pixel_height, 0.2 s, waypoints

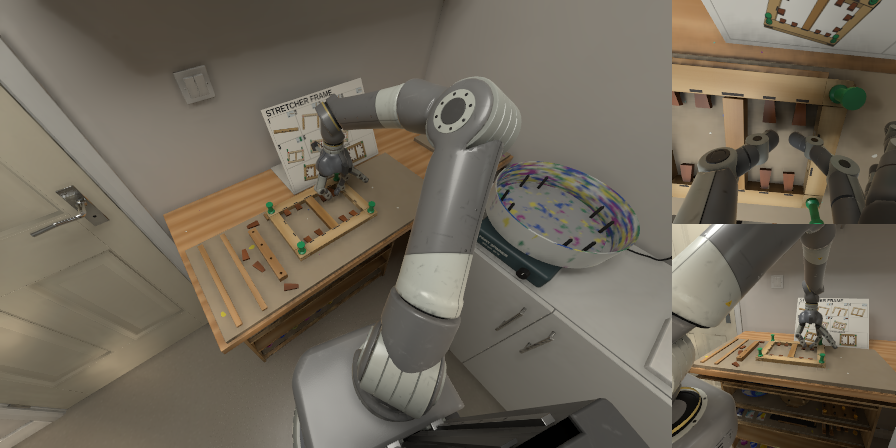R -10 634 653, -1 100 -1, 78 2 62, 12, tips 0 -19 175, 30 125 157, 0 17 178, -30 124 157. Camera 690, 0 78 63, 100 0 0

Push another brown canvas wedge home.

R332193046501501500501t500499500i500500500m500500500r500500500
